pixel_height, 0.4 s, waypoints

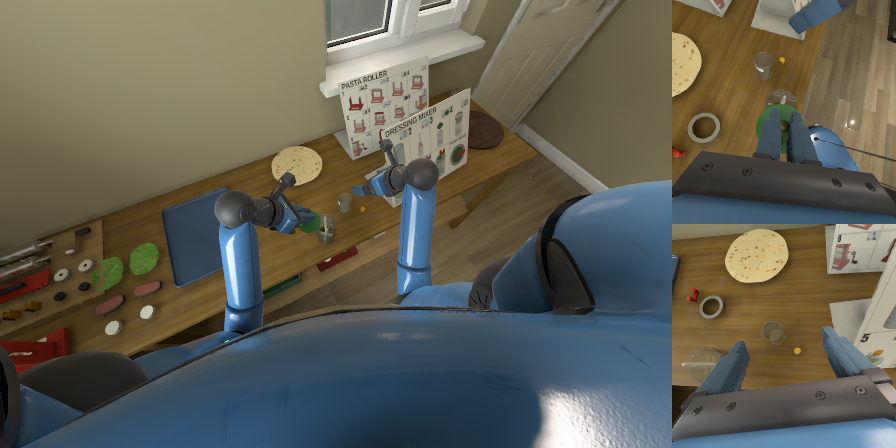R 102 575 449, -39 77 51, 79 0 61, 94. L -79 558 319, 52 77 38, 59 0 -81, 14. Base. Camera 782, 0 89 46, 100 0 0

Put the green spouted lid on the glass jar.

L316208221492500494487 B500500500
